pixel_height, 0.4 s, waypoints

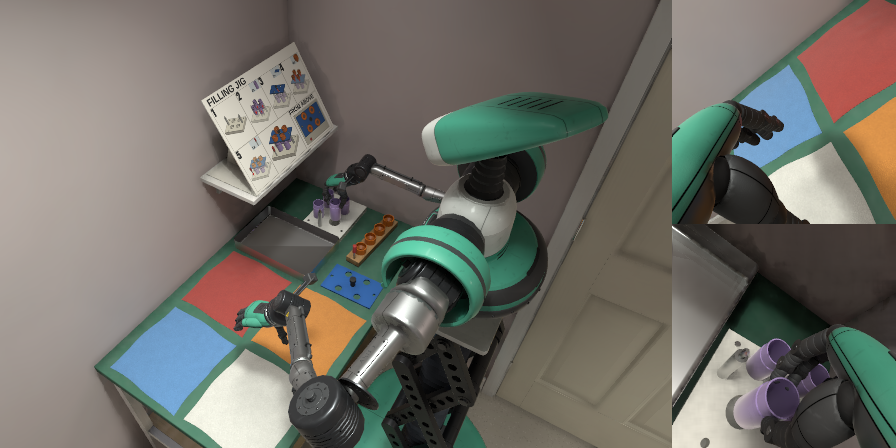R 11 1157 1286, 0 100 -2, -81 1 58, 31, tips 15 22 124, 24 68 126, 6 68 125, -10 43 56, -22 41 51. L -165 1069 704, 1 100 0, 86 0 -51, 96, tips 15 12 123, 21 -106 124, 4 -106 125, -13 -107 122, -28 -104 102. Base. Camera 1273, 1 70 71, 100 -1 0

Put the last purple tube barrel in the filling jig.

R334205099500500501485t502514497i499491498m500495499r500500500l500500500 L265329204 B500500500
